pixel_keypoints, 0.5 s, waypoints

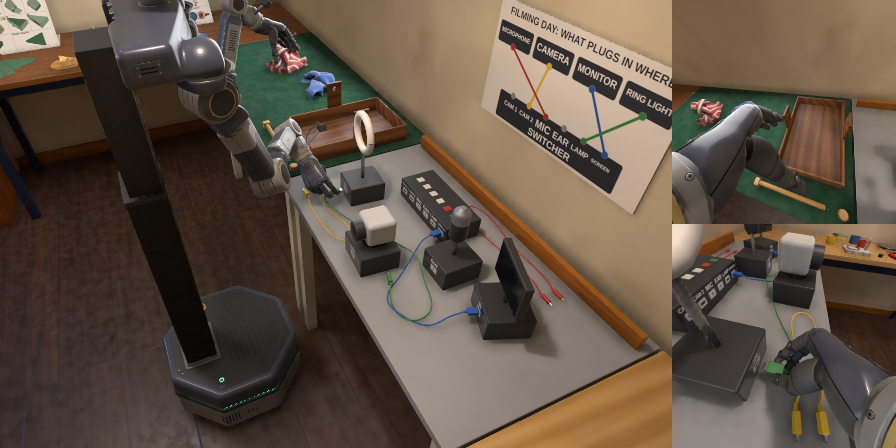R -12 -111 1581, 49 54 68, 24 67 -70, 10, tips 18 33 125, 25 61 127, 4 55 124, -10 43 56, -22 42 51. L -169 -580 1630, 38 82 44, -51 58 -63, 96, tips 15 12 123, 21 -106 124, 4 -106 125, -13 -107 122, -28 -104 102. Base. Camera 1011, -1 -75 -67

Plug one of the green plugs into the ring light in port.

R478415501495445498497452502t501532486i496478492m501488494r500500500l501499501 L435193500440255500459237500 B500500500
